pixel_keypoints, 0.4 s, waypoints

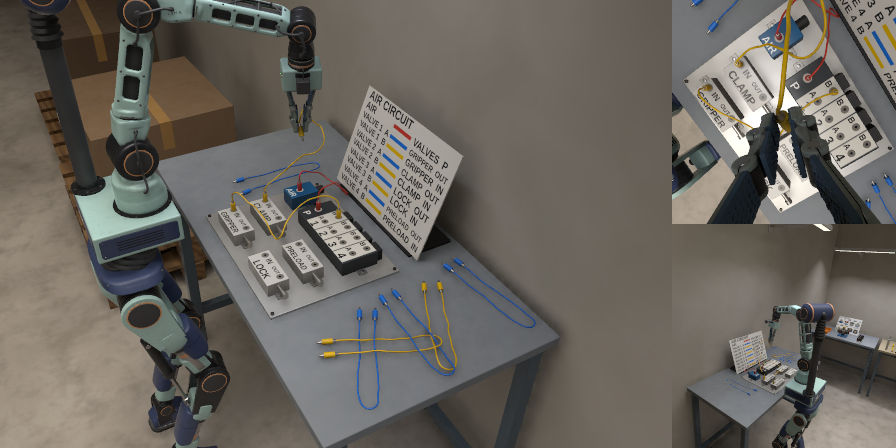R -92 -259 1671, -5 67 74, 99 -8 14, 13. Base. Camera 1161, 1 -79 -61

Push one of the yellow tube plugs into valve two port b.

R470300494467356496474356495 B500500500
